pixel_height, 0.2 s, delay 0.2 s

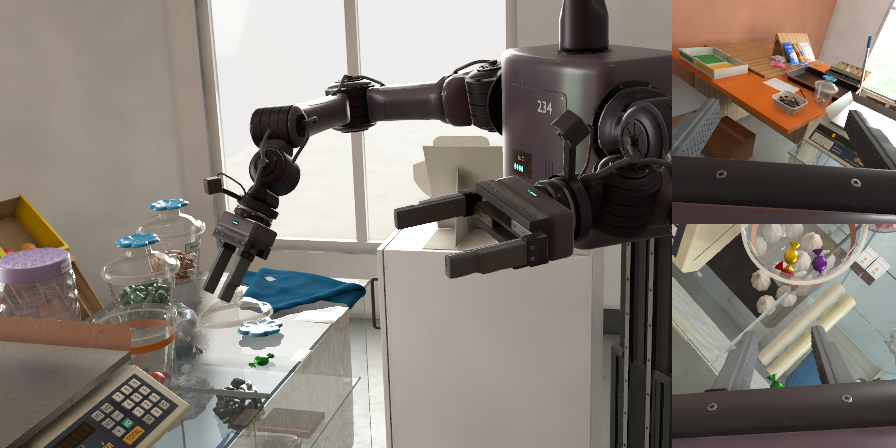R -216 500 1480, -47 82 -31, -54 0 84, 47. L 75 262 889, -95 7 -31, -32 -13 94, 110. Base. Camera 638, -2 26 96, 100 6 0

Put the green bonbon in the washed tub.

R262308093491493513500 L430238376500500500500 B500500500
